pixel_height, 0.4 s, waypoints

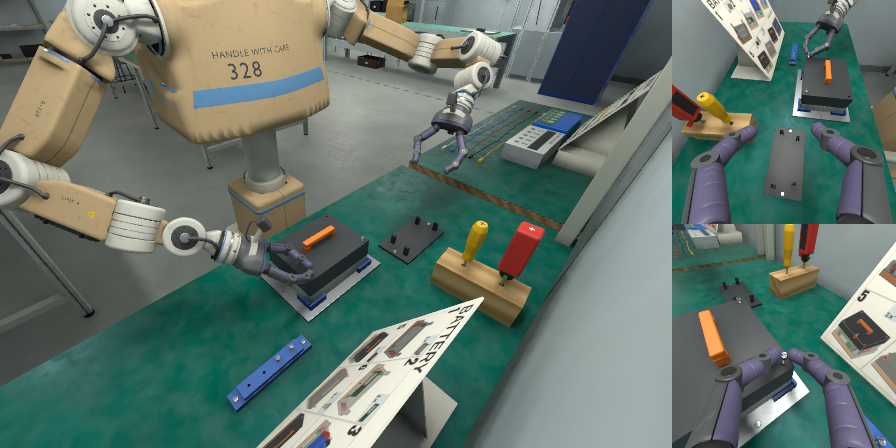R -52 461 420, 85 50 15, 17 0 -98, 6, tips 0 -11 146, 0 11 147. L 235 335 649, -45 64 -62, -82 0 58, 62, tips 0 40 146, 0 -39 146. Base. Camera 578, 1 63 78, 100 -2 0

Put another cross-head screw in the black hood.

R306269113500500500494t500502499i500497499 L431162243500500500501t500500500i500500500 B500500500
